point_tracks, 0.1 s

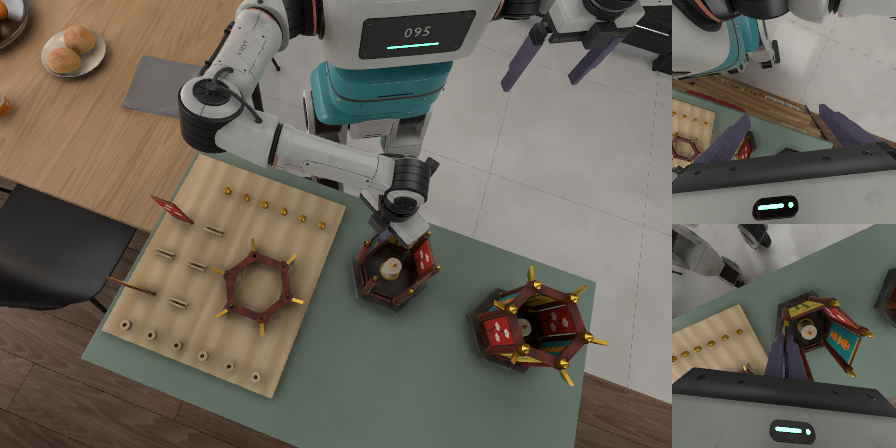R 95 23 830, -5 33 94, 63 74 -23, 4. L 392 -275 742, -5 33 94, 99 -13 10, 128. Base. Camera 1772, 5 -33 -94
0: (390.2, 214.1, 0.717)
1: (376.2, 229.8, 0.833)
2: (383.5, 238.1, 0.827)
10: (581.8, 27.7, 0.628)
11: (577.0, 74.7, 0.749)
12: (504.3, 82.0, 0.734)
base: (0.000, 0.000, 0.000)

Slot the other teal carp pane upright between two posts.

0: (390.1, 213.9, 0.718)
1: (376.7, 230.3, 0.833)
2: (382.9, 237.3, 0.828)
10: (581.8, 27.8, 0.628)
11: (577.0, 74.7, 0.749)
12: (504.3, 82.1, 0.734)
